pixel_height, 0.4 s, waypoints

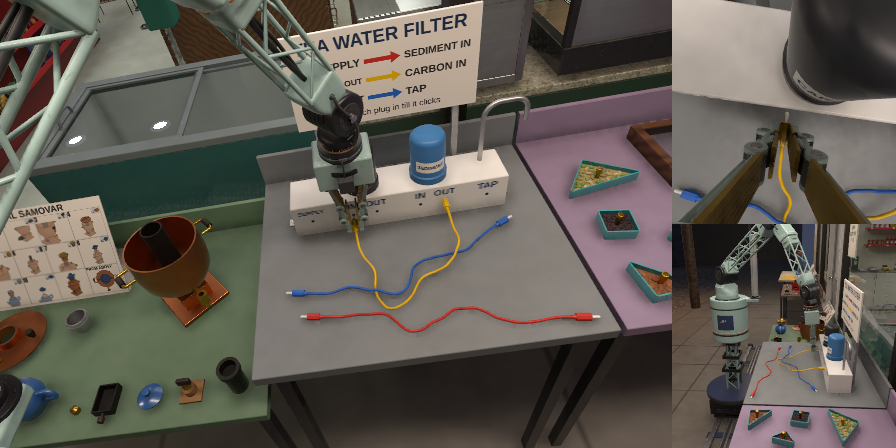R -74 764 748, 0 99 10, 100 0 7, 13. Camera 832, -11 71 69, 99 15 0

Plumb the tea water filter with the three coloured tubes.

R353215068501500500487
